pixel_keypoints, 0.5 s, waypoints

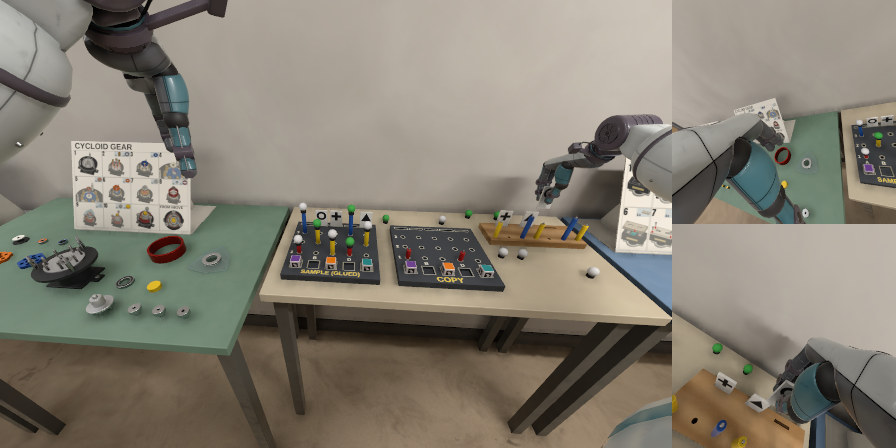R 669 -86 831, 0 85 52, 7 -52 85, 0, tips 21 48 153, 34 68 155, 10 68 154. L -249 -117 428, 0 83 56, 50 48 -72, 119, tips 22 14 152, 30 -130 154, 6 -130 154. Base. Camera 1352, 0 -83 -56

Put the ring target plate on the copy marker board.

R658407506650464503647460503t503523490i496487495m499489494 L319266503351413502344376502 B500500500
